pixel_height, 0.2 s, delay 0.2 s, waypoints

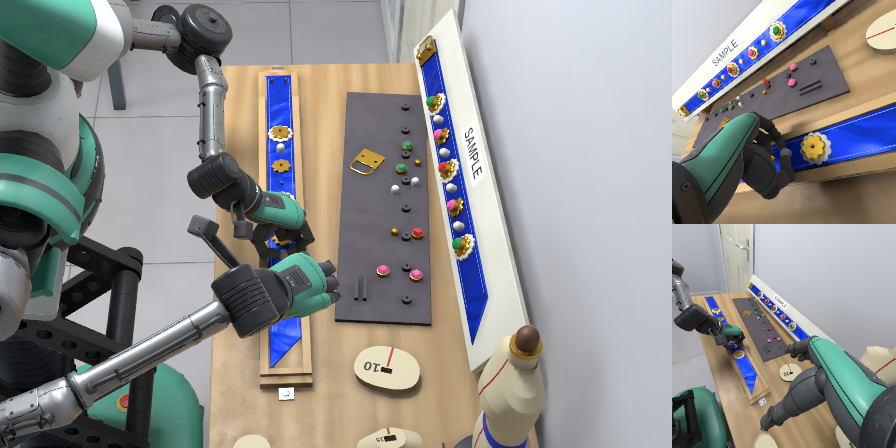R -51 1028 873, -23 91 36, 77 -6 64, 96, tips 15 -12 123, 21 106 124, 4 106 125, -13 107 122, -28 104 102. L -57 1282 1180, 0 100 0, -95 0 -31, 3, tips 18 -33 107, 19 -58 109, 7 -45 63, -10 -43 56, -22 -41 51. Base. Camera 1305, 2 71 70, 100 -2 0

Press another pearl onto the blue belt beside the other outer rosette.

R277295278499500501500t500500500 L283255020500500500497t500493496i501509495m500501500r500500500l501502502 B500500500
